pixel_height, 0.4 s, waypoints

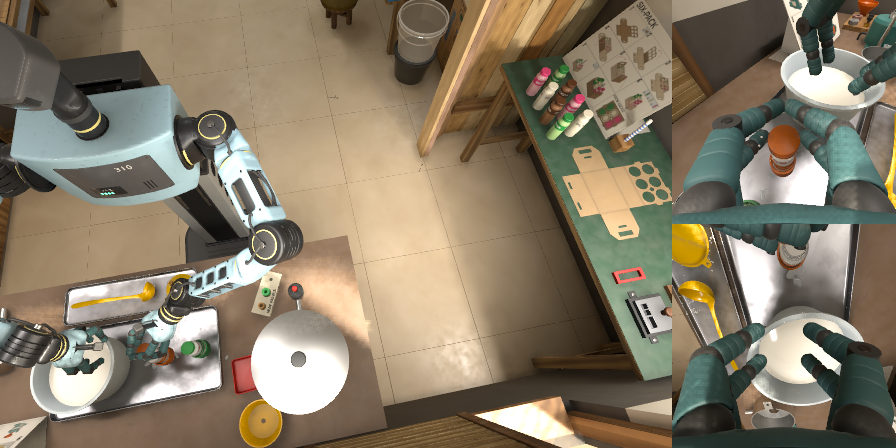R -617 990 32, 1 100 -1, 6 -1 -100, 36, tips 19 -26 131, 19 26 131, -19 26 131, -19 -27 131. L -512 1007 29, -66 42 -62, -68 1 73, 0, tips 19 7 130, 19 -6 130, -19 -23 131, -19 24 131. Base. Camera 1192, 0 93 36, 100 0 0

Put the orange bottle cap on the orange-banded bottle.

R080342203501413501500t500500500i500500500m500500500r500500500 L126357188500506500500t500499499i500503498m500506499r500494499 B500500500
